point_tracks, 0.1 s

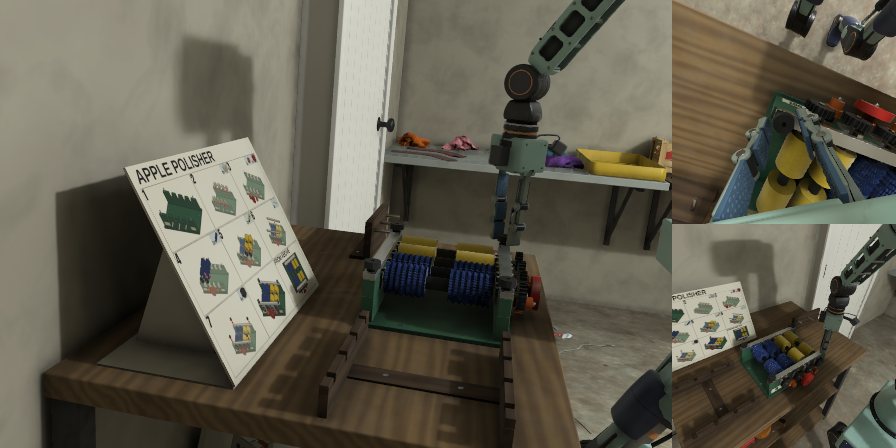R 327 14 1260, -8 97 24, 41 25 -88, 37. Base. Camera 400, 7 -97 -23
0: (513.8, 168.6, 1.232)
1: (495.7, 226.5, 1.285)
2: (514.4, 234.0, 1.235)
base: (0.000, 0.000, 0.000)

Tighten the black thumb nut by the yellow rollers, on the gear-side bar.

0: (513.6, 168.6, 1.231)
1: (495.9, 228.1, 1.271)
2: (514.0, 232.3, 1.248)
